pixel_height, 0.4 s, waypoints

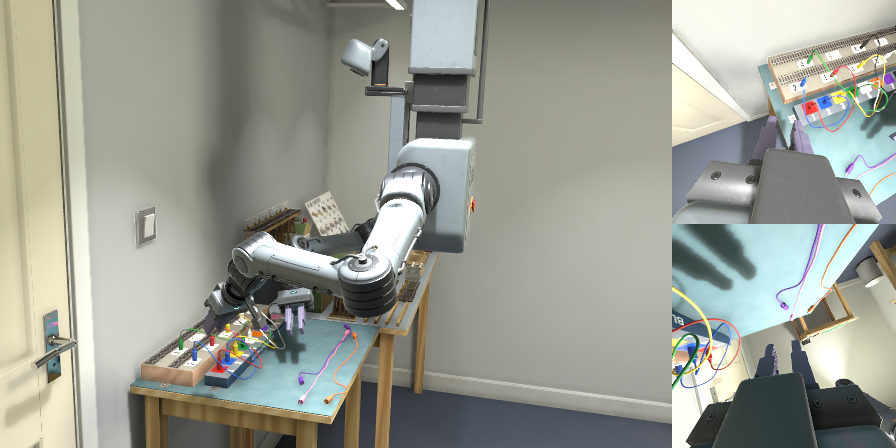R -91 625 1654, 5 55 -83, 98 -20 -7, 22. L -272 539 1431, -46 77 45, 70 0 72, 22. Base. Camera 735, 1 20 98, 100 -3 0

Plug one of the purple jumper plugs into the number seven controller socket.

R298351058495473523500 L212325197500500500500 B500500500
